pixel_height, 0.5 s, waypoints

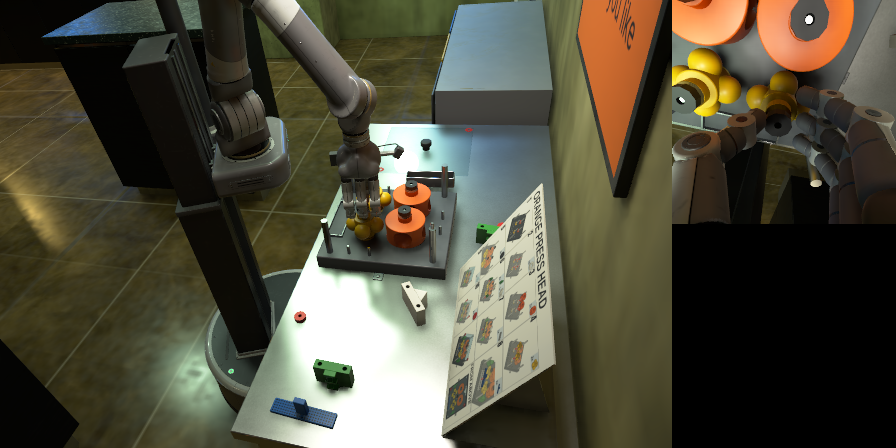R -30 719 943, -1 100 -1, -6 -1 -100, 31, tips 0 -31 177, 30 21 178, 0 24 179, -30 22 178. Base. Camera 863, -9 63 77, 99 14 0

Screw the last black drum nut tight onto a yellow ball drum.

R370213143498499500507t500500499i500508500m500506500r500506500 B500500500
